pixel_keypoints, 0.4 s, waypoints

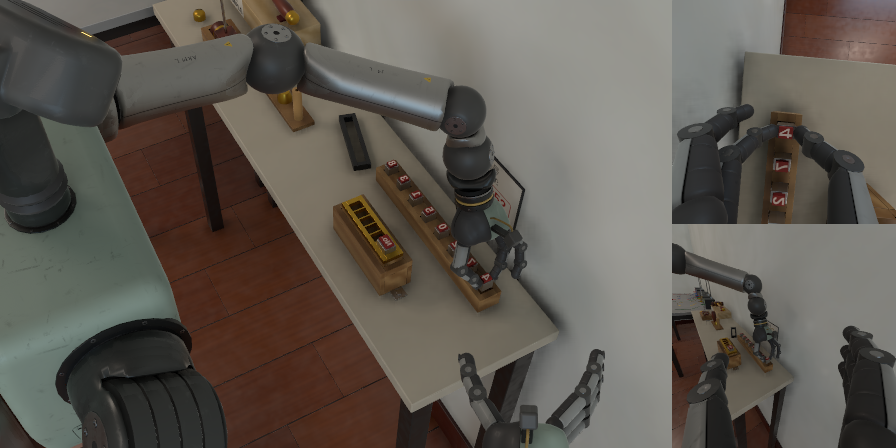R 228 171 955, 21 -71 67, 96 2 -28, 126, tips 0 -75 145, 23 74 147, 0 74 147, -23 74 147. L 250 84 1355, 21 81 54, -87 41 -27, 17, tips 0 20 145, 23 -42 147, 0 -14 147, -23 -42 147. Base. Camera 1989, -1 -64 -77

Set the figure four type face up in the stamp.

R686851500630709500757722500 L617437474626535474637526471t500491497i500500500m500514494r500500500 B500500500
